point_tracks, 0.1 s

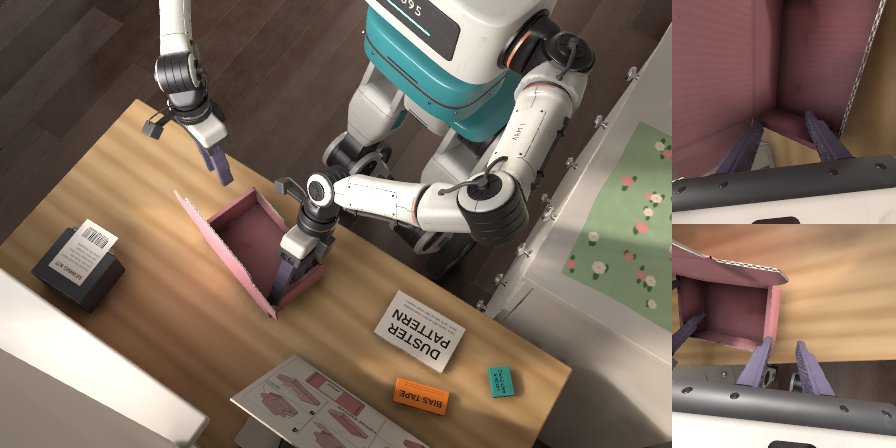R -226 -103 1362, 13 56 82, -61 -61 51, 40. L -95 120 1336, -33 71 62, 47 -45 76, 69. Base. Camera 1338, 2 -39 -92
0: (200.8, 128.7, 1.264)
1: (226.5, 178.9, 1.347)
2: (210.3, 161.5, 1.377)
10: (304.4, 242.3, 1.261)
11: (297.2, 274.1, 1.370)
12: (272.8, 298.4, 1.302)
base: (0.000, 0.000, 0.000)

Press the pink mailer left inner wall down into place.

0: (200.0, 130.6, 1.265)
1: (225.9, 180.5, 1.349)
2: (209.8, 163.0, 1.379)
10: (304.9, 248.3, 1.280)
11: (299.3, 277.6, 1.391)
12: (275.3, 302.6, 1.326)
